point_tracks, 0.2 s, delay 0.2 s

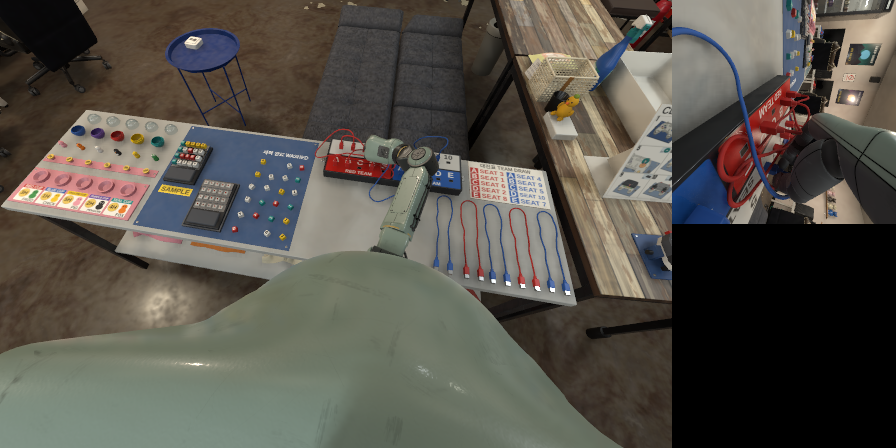R 151 -274 971, 14 -45 88, -98 -15 8, 0, tips 19 44 148, 21 72 150, 8 54 81, -13 49 74. Base. Camera 801, 0 -47 -88
0: (377.0, 154.3, 0.865)
1: (379.8, 147.1, 0.970)
2: (374.3, 146.4, 0.972)
3: (0.019, 0.044, 0.148)
4: (0.021, 0.072, 0.150)
5: (0.008, 0.054, 0.081)
6: (-0.013, 0.049, 0.074)
base: (0.000, 0.000, 0.000)

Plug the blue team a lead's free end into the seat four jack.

0: (376.9, 152.7, 0.856)
1: (382.0, 146.1, 0.960)
2: (372.1, 144.8, 0.963)
3: (0.020, 0.032, 0.149)
4: (0.020, 0.079, 0.150)
5: (0.008, 0.052, 0.090)
6: (-0.013, 0.048, 0.079)
